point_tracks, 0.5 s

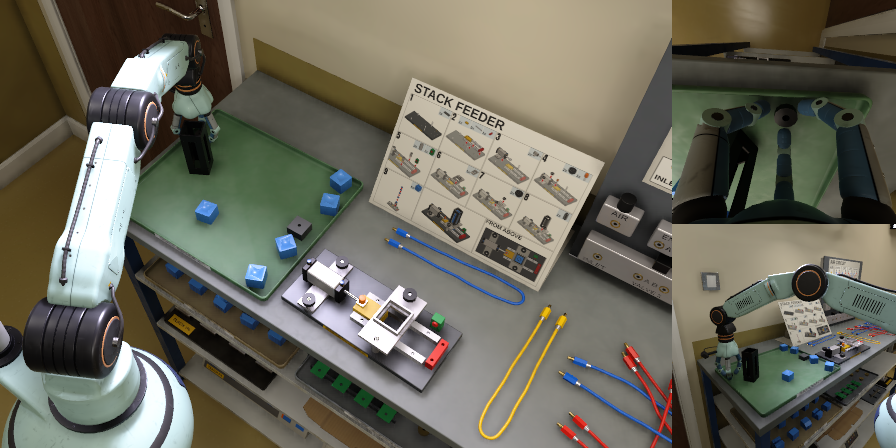R -333 -222 1649, 1 60 80, 88 -38 28, 37, tips 0 -26 147, 23 13 147, -23 13 146. Base. Camera 2104, -1 -60 -80
0: (190.5, 95.9, 1.553)
1: (188.3, 136.6, 1.641)
2: (210.1, 128.6, 1.657)
3: (0.000, -0.026, 0.147)
4: (0.023, 0.013, 0.147)
5: (-0.023, 0.013, 0.146)
base: (0.000, 0.000, 0.000)

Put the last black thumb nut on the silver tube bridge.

0: (191.1, 95.6, 1.555)
1: (190.6, 135.7, 1.644)
2: (208.8, 129.0, 1.658)
3: (0.000, -0.021, 0.147)
4: (0.019, 0.011, 0.147)
5: (-0.019, 0.010, 0.146)
